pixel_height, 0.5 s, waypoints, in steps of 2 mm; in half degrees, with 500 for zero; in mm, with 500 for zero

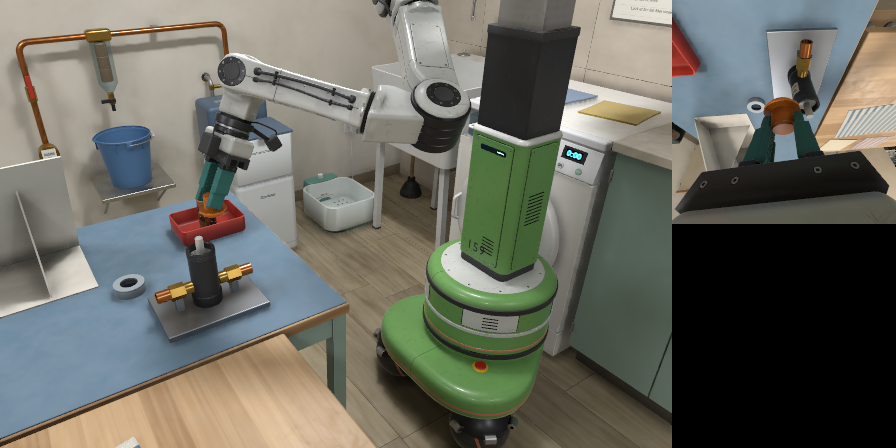R -236 424 874, -35 88 -31, 66 0 -75, 29. Camera 1415, -1 48 88, 100 1 0

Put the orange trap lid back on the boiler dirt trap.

R193215496500494500472
